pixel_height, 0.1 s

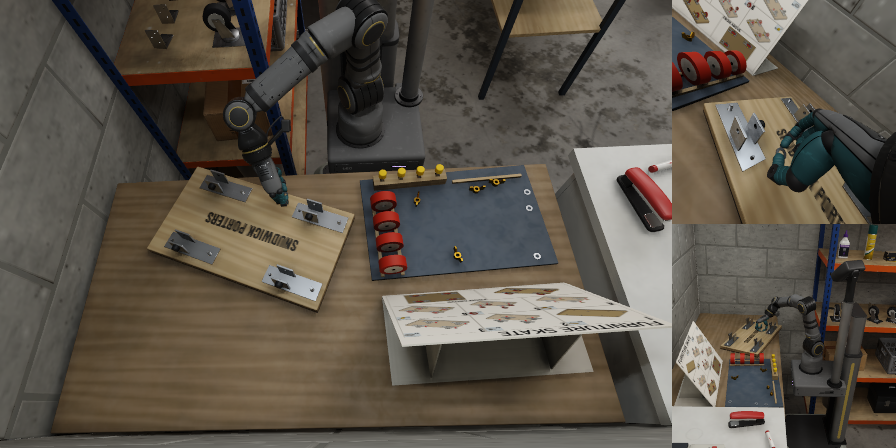R -162 792 465, 22 97 4, 16 0 -99, 5, tips 14 26 91, 15 49 91, 5 37 56. Base. Camera 890, -5 90 44, 100 5 0

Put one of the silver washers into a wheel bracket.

R260188097500500497495t500503499i500497499m500500501 B500500500
